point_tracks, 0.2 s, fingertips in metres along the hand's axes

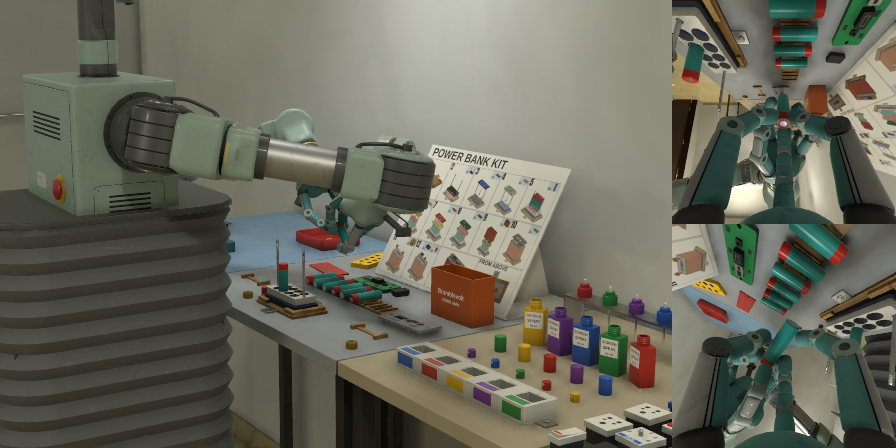R 16 24 2133, -36 58 73, -85 11 -51, 32, tips 0 -25 147, 20 12 146, -19 13 146. L 5 -5 2159, 38 80 -47, 56 20 80, 14, tips 0 14 147, 14 -8 146, -13 -7 147. Base. Camera 577, -1 -98 -20
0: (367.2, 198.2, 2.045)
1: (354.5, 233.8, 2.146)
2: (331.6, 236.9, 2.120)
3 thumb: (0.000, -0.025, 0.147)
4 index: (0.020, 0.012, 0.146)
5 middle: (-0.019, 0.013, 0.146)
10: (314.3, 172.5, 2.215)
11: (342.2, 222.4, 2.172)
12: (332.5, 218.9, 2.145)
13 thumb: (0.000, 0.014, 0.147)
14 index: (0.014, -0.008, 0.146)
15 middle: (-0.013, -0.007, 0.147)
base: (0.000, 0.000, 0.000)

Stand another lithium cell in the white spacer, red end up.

0: (368.3, 196.5, 2.042)
1: (355.9, 232.2, 2.144)
2: (332.5, 235.4, 2.117)
4 index: (0.021, 0.012, 0.147)
5 middle: (-0.022, 0.013, 0.146)
10: (314.4, 172.5, 2.214)
11: (340.3, 221.6, 2.166)
12: (334.5, 219.5, 2.150)
13 thumb: (0.000, 0.008, 0.144)
14 index: (0.006, -0.003, 0.143)
15 middle: (-0.006, -0.004, 0.143)
